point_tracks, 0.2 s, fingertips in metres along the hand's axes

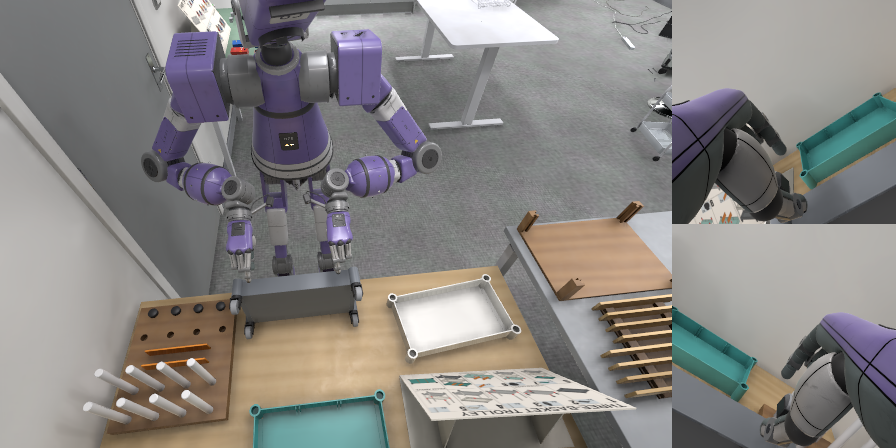R -230 128 879, 6 92 38, 10 38 -92, 29, tips 15 16 124, 15 77 125, 6 44 74, -10 40 66. L 2 108 894, 5 92 39, -10 -38 92, 29, tips 14 -16 124, 15 -77 125, 6 -43 74, -10 -40 66. Base. Camera 989, 0 -63 -77
0: (241.5, 229.9, 0.833)
1: (250.4, 266.2, 0.901)
2: (247.7, 275.7, 0.856)
3 thumb: (0.015, 0.016, 0.124)
4 index: (0.015, 0.077, 0.125)
5 middle: (0.006, 0.044, 0.074)
6 ring: (-0.010, 0.040, 0.066)
10: (333.2, 221.9, 0.848)
11: (334.8, 258.3, 0.917)
12: (336.6, 267.0, 0.872)
13 thumb: (0.014, -0.016, 0.124)
14 index: (0.015, -0.077, 0.125)
15 middle: (0.006, -0.043, 0.074)
16 ring: (-0.010, -0.040, 0.066)
base: (0.000, 0.000, 0.000)

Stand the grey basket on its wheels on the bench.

0: (245.7, 224.5, 0.865)
1: (252.7, 264.4, 0.916)
2: (249.8, 270.7, 0.868)
10: (330.6, 216.8, 0.880)
11: (333.2, 256.5, 0.930)
12: (334.7, 262.2, 0.883)
13 thumb: (0.015, -0.016, 0.124)
15 middle: (0.006, -0.044, 0.073)
16 ring: (-0.010, -0.041, 0.066)
